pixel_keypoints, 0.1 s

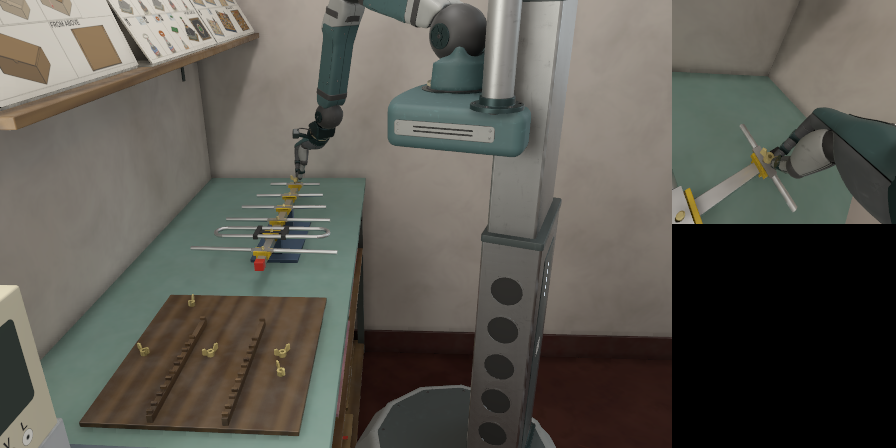R -111 -150 1690, -18 93 33, -36 -38 85, 0, tips 15 40 124, 16 53 126, 6 45 63. Base. Camera 623, -3 -92 -39

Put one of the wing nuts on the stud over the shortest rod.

R468367501463426501462423501t501512495i502487494m500500500 B500500500
